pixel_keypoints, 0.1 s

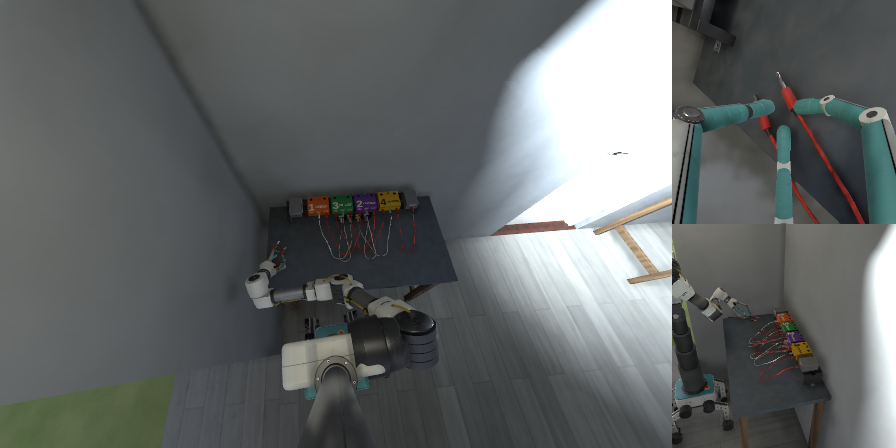R -310 165 1210, 7 -31 95, -6 95 32, 24, tips 0 -18 200, 16 9 199, -16 9 199. Base. Camera 1188, 0 -47 -88

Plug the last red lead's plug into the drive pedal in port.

R434560502442538502442549502t500500500i500500501m500500500 B500500500
